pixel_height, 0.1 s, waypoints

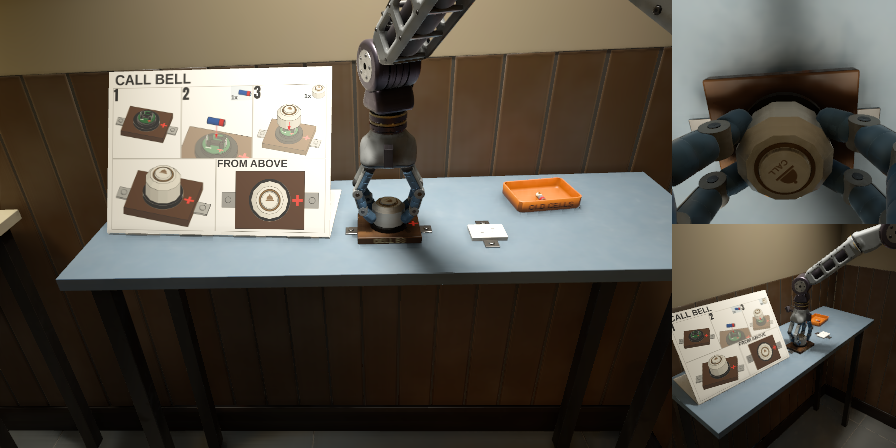R 71 414 758, 0 100 0, 100 0 -8, 38, tips 19 -26 146, 18 28 146, -18 28 146, -18 -27 146. Camera 456, -3 50 87, 100 5 0

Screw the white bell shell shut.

R387209043500551500485t499522492i501467487m501466487r501533487
